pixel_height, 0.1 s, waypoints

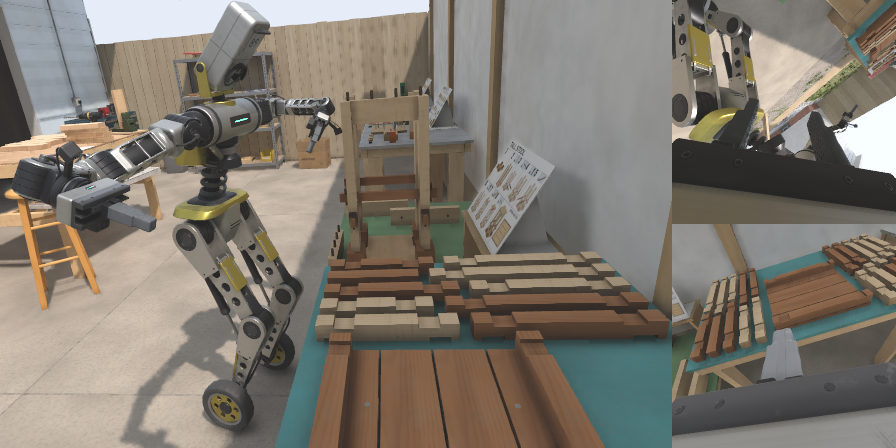R -329 221 673, 90 37 -22, -23 -2 -97, 0. L -116 289 1677, -30 58 -76, 37 -66 -65, 59. Base. Camera 855, -3 35 94, 100 8 0

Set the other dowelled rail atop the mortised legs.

R146222634 L314161494513487514500 B500500500
